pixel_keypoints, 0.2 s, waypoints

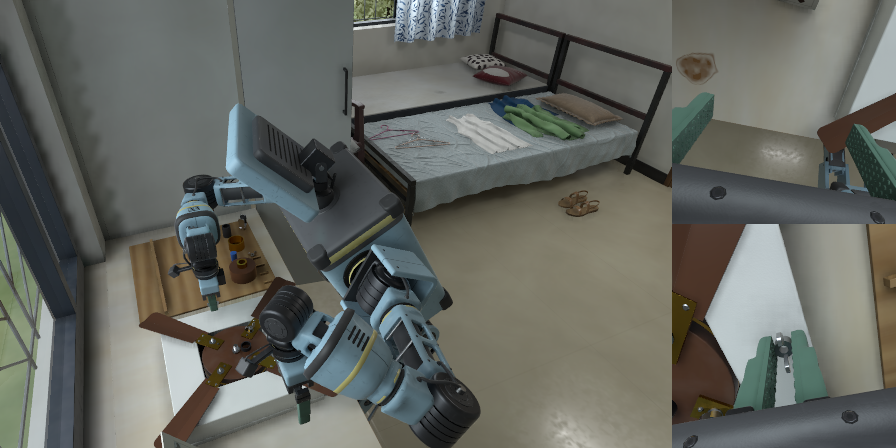R -350 228 1364, 0 80 60, -33 -57 76, 14. L -81 317 910, 0 81 58, -39 -53 75, 110. Base. Camera 1089, 0 -82 -58

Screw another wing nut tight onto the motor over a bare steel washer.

R370589459378642464374633458 L453684500446708500468789500 B500500500
